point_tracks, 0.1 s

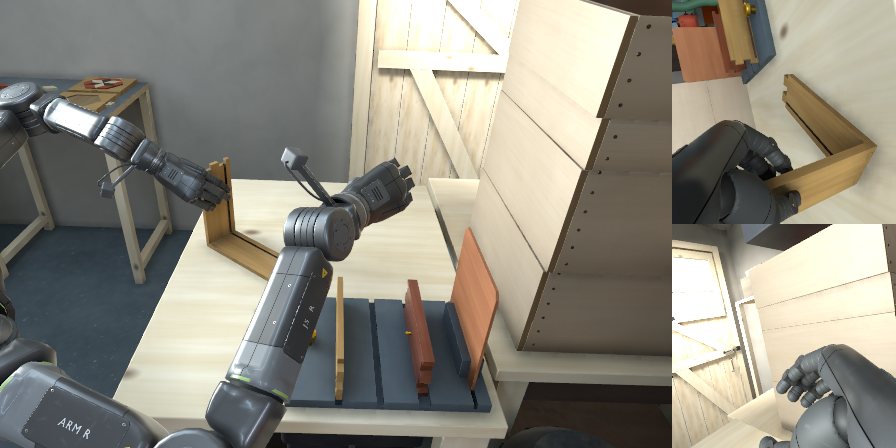R 60 -70 796, -1 -9 100, 87 -50 -4, 44, tips 15 18 124, 21 76 125, 4 76 125, -12 77 122, -27 79 109. L -281 -54 1061, 40 25 88, -73 -50 47, 4, tips 16 -39 124, 22 -59 123, 3 -56 119, -13 -81 122, -27 -83 109. Base. Camera 642, 4 -85 -53
0: (378.2, 181.3, 0.677)
1: (354.5, 190.5, 0.797)
2: (387.6, 171.5, 0.795)
3: (0.015, 0.018, 0.124)
4: (0.021, 0.076, 0.125)
5: (0.004, 0.076, 0.125)
6: (-0.012, 0.077, 0.122)
7: (-0.027, 0.079, 0.109)
10: (171.4, 181.5, 0.955)
11: (205.8, 196.4, 1.067)
12: (212.3, 201.4, 1.056)
13: (0.016, -0.039, 0.124)
14: (0.022, -0.059, 0.123)
15: (0.003, -0.056, 0.119)
16: (-0.013, -0.081, 0.122)
17: (-0.027, -0.083, 0.109)
base: (0.000, 0.000, 0.000)

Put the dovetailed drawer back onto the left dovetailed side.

0: (384.0, 192.1, 0.672)
1: (358.3, 200.6, 0.792)
2: (392.5, 183.2, 0.791)
3: (0.015, 0.017, 0.124)
4: (0.021, 0.077, 0.125)
10: (171.5, 181.8, 0.956)
11: (206.4, 197.0, 1.067)
12: (211.8, 201.3, 1.057)
13: (0.018, -0.055, 0.118)
14: (0.021, -0.052, 0.120)
15: (0.004, -0.051, 0.116)
